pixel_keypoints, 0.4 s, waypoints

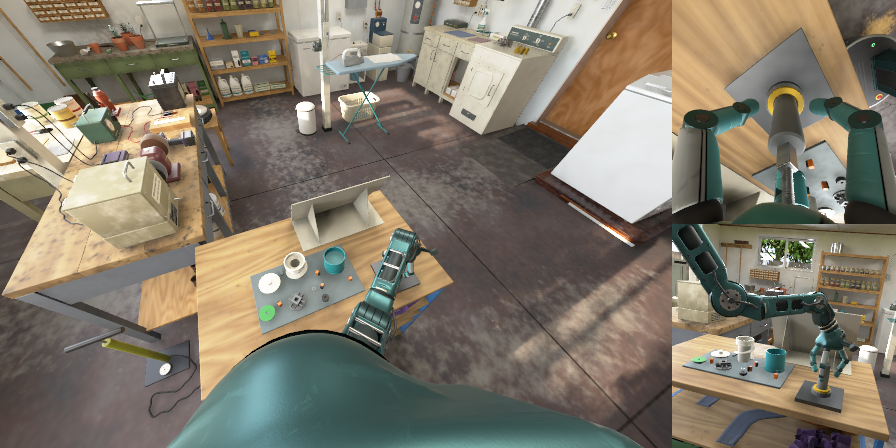R 245 154 866, 0 63 78, -68 57 -46, 68, tips 0 -42 152, 37 21 152, -37 21 152. Base. Camera 1713, 0 -63 -78

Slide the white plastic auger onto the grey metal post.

R572524468571538477555566465t500489500i509506500m491506500 B500500500
